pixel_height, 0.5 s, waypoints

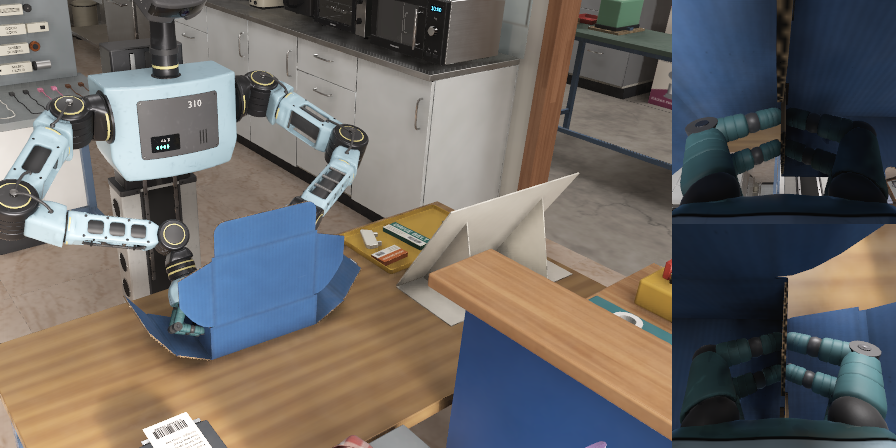R -241 864 1156, 36 78 -51, -82 1 -57, 0, tips 19 -6 107, 19 7 107, -19 6 107, -19 -6 107. L -90 855 1370, -20 93 30, -83 0 -56, 0, tips 19 7 108, 19 -8 108, -19 -9 108, -19 6 108. Base. Camera 890, 2 45 89, 100 -3 0

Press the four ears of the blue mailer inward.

R203340019495500498500t500508494i500487489m500486488r500513488 L284282034500500500518t500510501i500491501m500491501r500511500 B500500500
